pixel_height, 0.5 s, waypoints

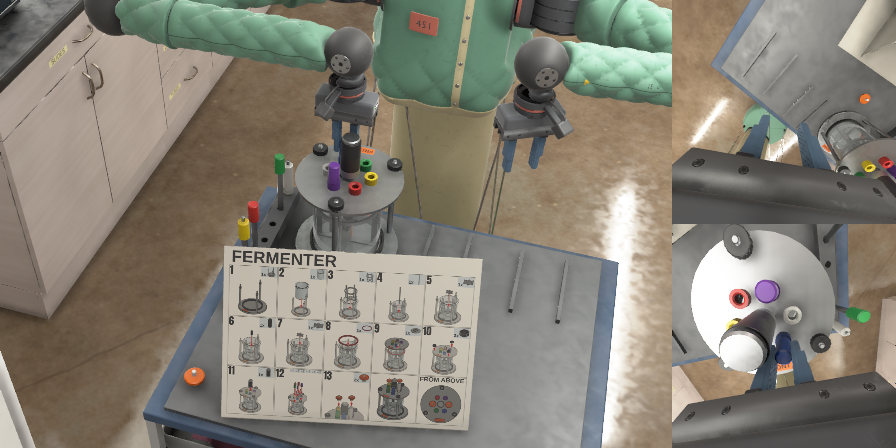R 43 1068 1366, 0 100 0, -96 0 29, 19. L 356 1015 1260, 0 100 0, -98 0 -22, 40. Base. Camera 1304, 2 68 73, 100 -2 0

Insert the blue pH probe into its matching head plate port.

R344146234500500500510 L519161289 B500500500
